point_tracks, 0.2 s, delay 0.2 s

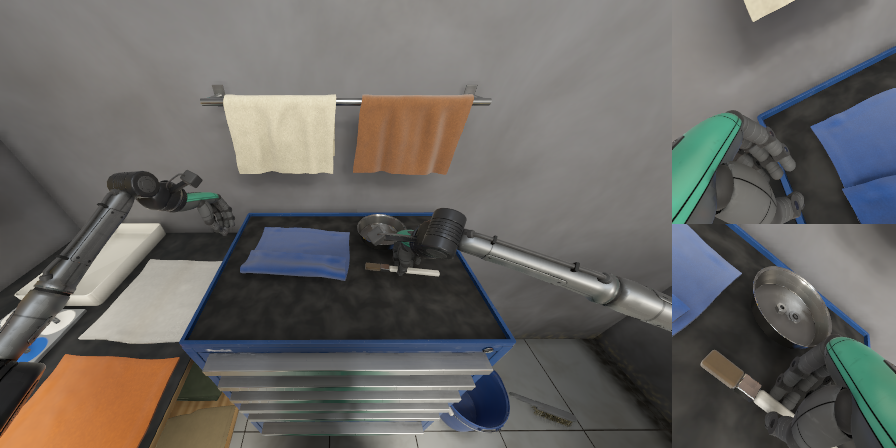R 158 105 555, 0 79 61, 5 -61 79, 9, tips 16 33 124, 21 58 126, 4 57 125, -13 55 122, -27 53 109. L -299 7 611, 31 76 57, -6 61 -79, 20, tips 15 -29 124, 21 -65 125, 4 -65 125, -13 -65 122, -27 -67 109. Base. Head 0 36. Camera 581, 0 -79 -61
0: (408.9, 227.6, 0.481)
1: (400.0, 269.9, 0.543)
2: (397.8, 260.9, 0.566)
3: (0.016, 0.033, 0.124)
4: (0.021, 0.058, 0.126)
5: (0.004, 0.057, 0.125)
6: (-0.013, 0.055, 0.122)
7: (-0.027, 0.053, 0.109)
10: (196.2, 188.4, 0.543)
11: (222.1, 230.5, 0.595)
12: (228.7, 221.2, 0.627)
13: (0.015, -0.029, 0.124)
14: (0.021, -0.065, 0.125)
15: (0.004, -0.065, 0.125)
16: (-0.013, -0.065, 0.122)
17: (-0.027, -0.067, 0.109)
base: (0.000, 0.000, 0.000)
head: (-0.001, 0.629)

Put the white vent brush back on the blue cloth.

0: (409.4, 225.1, 0.477)
1: (400.1, 266.5, 0.543)
2: (398.6, 260.4, 0.559)
3: (0.015, 0.045, 0.120)
4: (0.020, 0.051, 0.124)
5: (0.004, 0.055, 0.124)
6: (-0.013, 0.054, 0.122)
7: (-0.027, 0.054, 0.109)
10: (196.2, 188.4, 0.543)
11: (222.1, 230.5, 0.595)
12: (228.6, 221.2, 0.627)
13: (0.015, -0.028, 0.124)
head: (-0.003, 0.629)
